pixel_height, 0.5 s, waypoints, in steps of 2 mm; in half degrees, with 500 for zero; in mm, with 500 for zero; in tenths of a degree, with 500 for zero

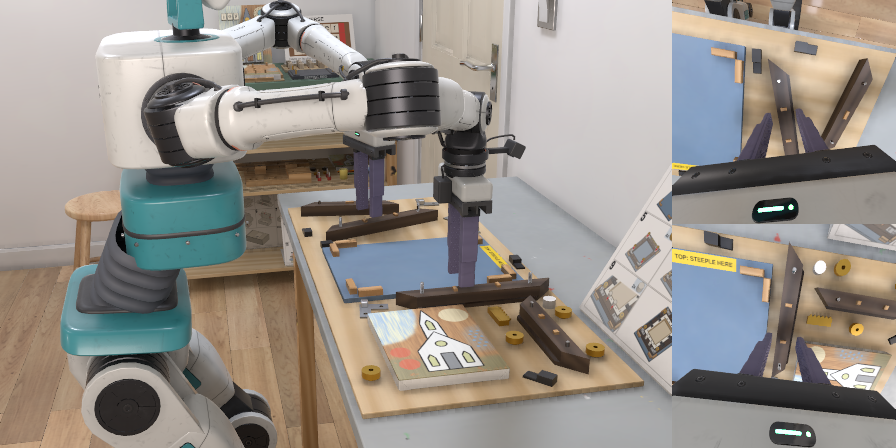R 187 507 1189, -1 100 0, 16 0 -99, 45. L 53 508 1534, 0 100 0, -46 0 89, 45. Base. Camera 1350, -1 33 94, 100 3 0

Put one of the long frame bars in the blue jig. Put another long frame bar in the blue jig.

R459289406501500499500 L368221405 B500500500
